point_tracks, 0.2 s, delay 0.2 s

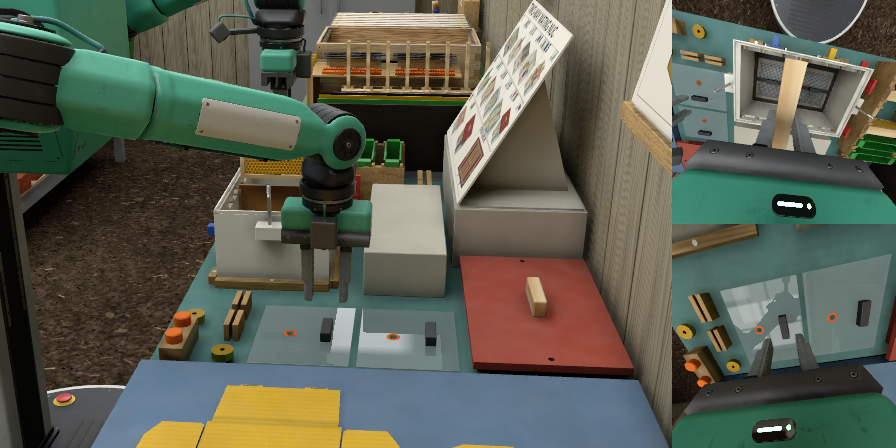R -13 87 1134, -2 93 37, 100 5 -8, 34. L -81 -150 1329, 0 93 36, 7 -36 93, 24. Base. Camera 1344, 0 -93 -36
0: (326.4, 203.4, 1.089)
1: (304.8, 288.5, 1.136)
2: (345.8, 290.7, 1.131)
10: (280.3, 45.9, 1.286)
11: (283.8, 121.1, 1.350)
12: (280.1, 128.6, 1.309)
base: (0.000, 0.000, 0.000)

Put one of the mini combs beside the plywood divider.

0: (326.2, 203.1, 1.091)
1: (305.0, 288.4, 1.137)
2: (346.0, 290.3, 1.133)
10: (280.1, 54.5, 1.289)
11: (283.9, 129.6, 1.350)
12: (280.5, 136.2, 1.315)
